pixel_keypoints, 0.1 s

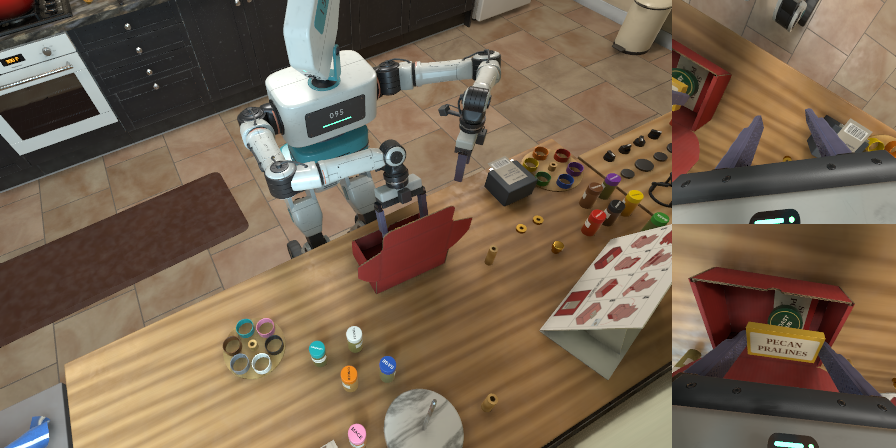R 209 23 1281, 22 82 52, 91 -37 20, 119. L 393 -172 1332, 9 60 79, 42 -74 52, 72. Base. Camera 1166, -7 -60 -80

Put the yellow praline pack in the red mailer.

R562463505550526505587502504 L631377494628405495622435494 B500500500
